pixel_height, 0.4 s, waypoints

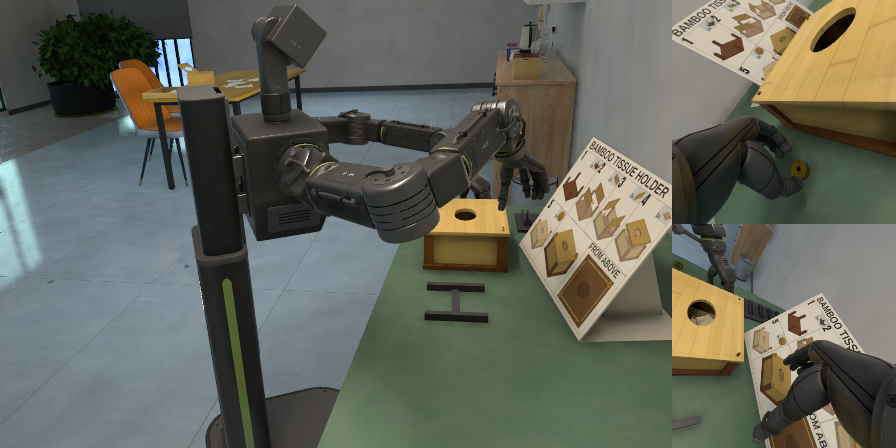R 331 387 1053, 0 100 0, 77 0 63, 80, tips 13 -7 104, 17 86 105, 3 86 106, -11 86 103, -23 86 87. L 335 552 1420, 0 100 0, -73 0 69, 32, tips 13 -17 105, 20 -62 105, 5 -62 106, -8 -34 56, -18 -33 50. Base. Camera 592, -2 37 93, 100 6 0

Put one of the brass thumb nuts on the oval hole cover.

R515198205t500500500i500501500m500500500r500500500l499500500 L473219018500500500493t500496499i500502500m500502499r500500499l500500500 B500500500
